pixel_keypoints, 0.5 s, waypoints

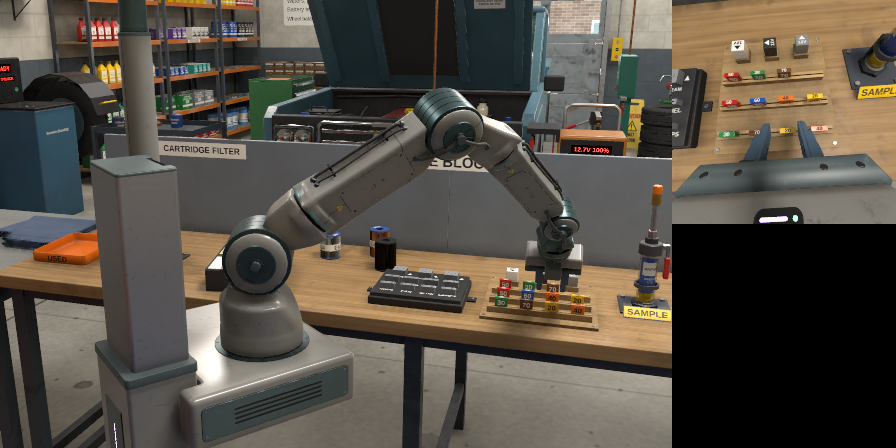R 465 131 1538, 17 64 75, 96 7 -28, 38. Base. Camera 615, 0 -96 -27

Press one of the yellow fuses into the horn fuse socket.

R718551504 B501500500
